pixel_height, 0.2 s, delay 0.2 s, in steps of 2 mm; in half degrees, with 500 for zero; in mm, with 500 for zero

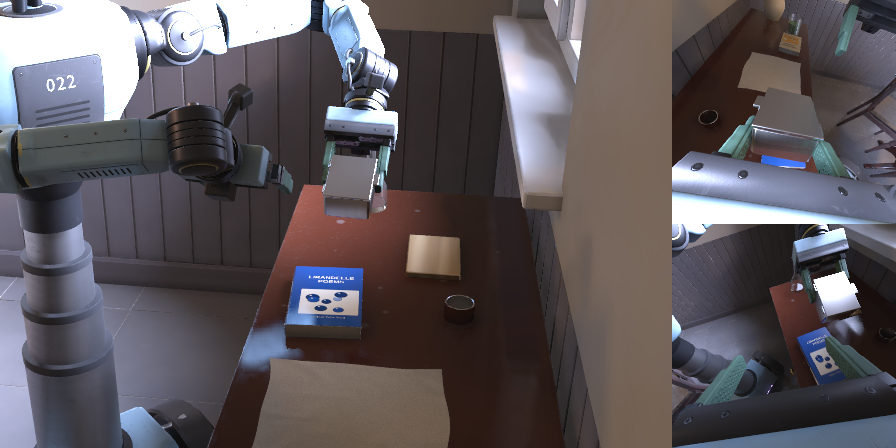R -117 508 1183, 19 58 79, 97 -1 -23, 110. L 36 560 1312, -14 57 -81, -99 -2 16, 70. Camera 1583, 1 44 90, 100 -2 0

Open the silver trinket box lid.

R260186531534533487500 L330172521471539509481
